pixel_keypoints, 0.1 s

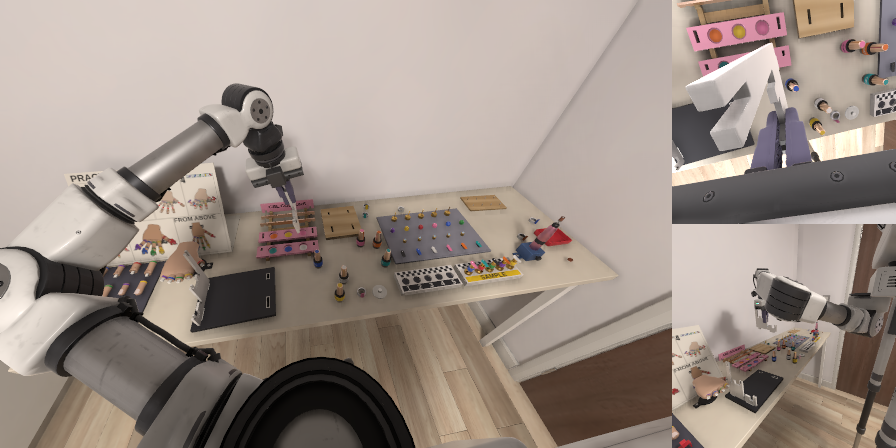R -117 -65 558, 15 60 78, 96 -27 2, 6. Base. Head -10 45. Camera 626, 0 -71 -71

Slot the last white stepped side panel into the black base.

R402415394426477416434474415 B500500500
